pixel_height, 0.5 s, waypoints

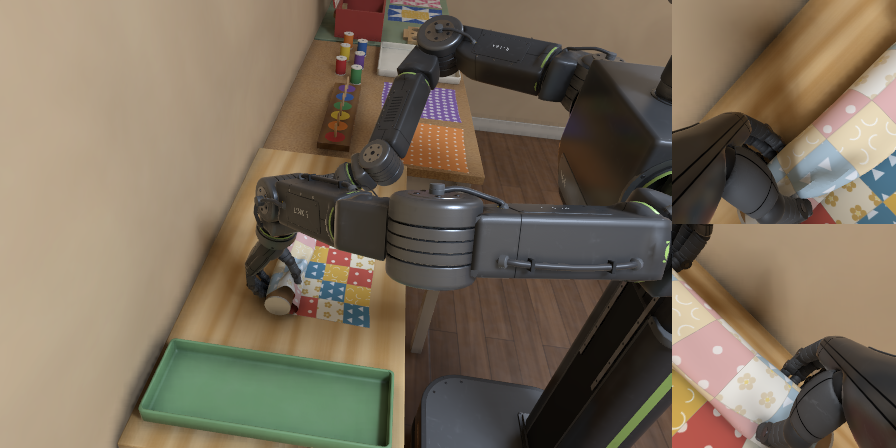R -23 628 786, -28 96 4, -96 -29 5, 44, tips 12 11 105, 18 68 106, 3 67 105, -11 66 103, -23 67 92. L -53 631 602, 44 89 -6, 88 -45 -18, 45, tips 13 -11 105, 18 -68 105, 3 -68 105, -11 -66 103, -23 -66 92. Base. Camera 661, 4 63 77, 100 -7 0

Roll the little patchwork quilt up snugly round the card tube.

R303216032500500499508t500495500i500504500m500505500r500507499l500506500 L282281030500500501484t501488499i500508499m500503499r501504499l500502500 B500500500
